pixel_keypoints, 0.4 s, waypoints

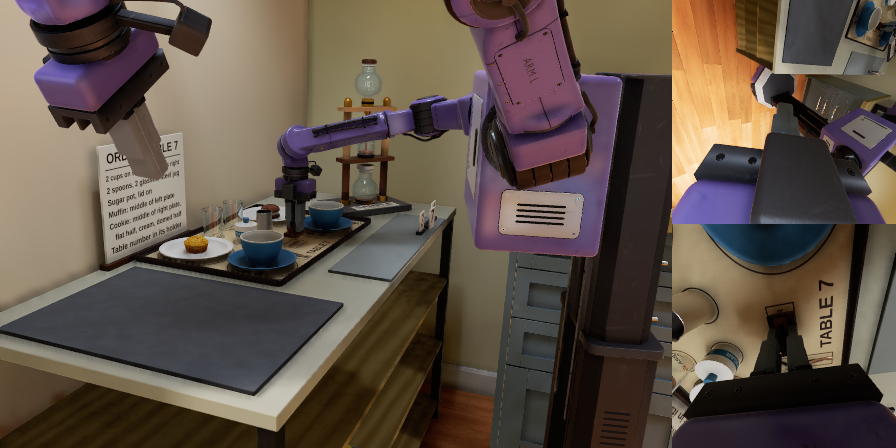R -104 4 1535, -3 96 26, 92 12 -36, 14. L -175 -57 558, 13 68 72, 36 -71 61, 0. Base. Camera 464, 2 -96 -26

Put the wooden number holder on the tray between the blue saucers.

R459445504449512506468515501 L258235500320394502305419498 B500500500
